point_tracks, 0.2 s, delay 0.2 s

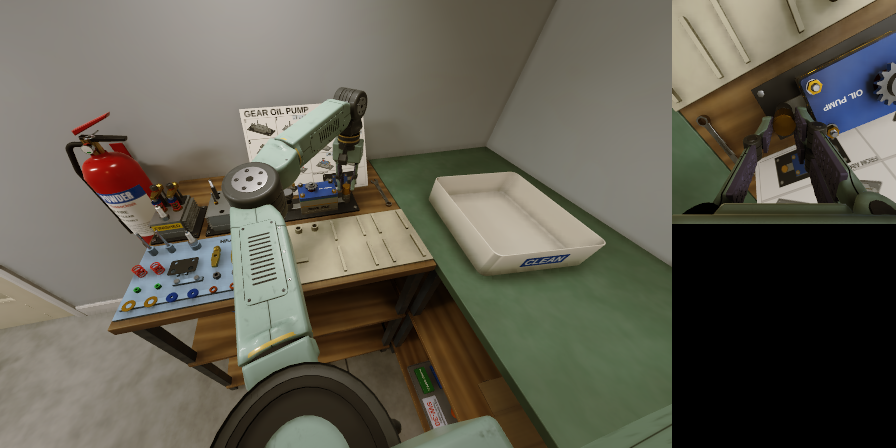R 36 -135 749, 0 71 70, -97 -17 17, 27. Camera 512, 0 -71 -70
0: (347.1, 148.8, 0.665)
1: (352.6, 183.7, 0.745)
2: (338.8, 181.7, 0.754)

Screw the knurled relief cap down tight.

0: (347.1, 148.7, 0.665)
1: (354.8, 184.0, 0.744)
2: (336.6, 181.3, 0.755)
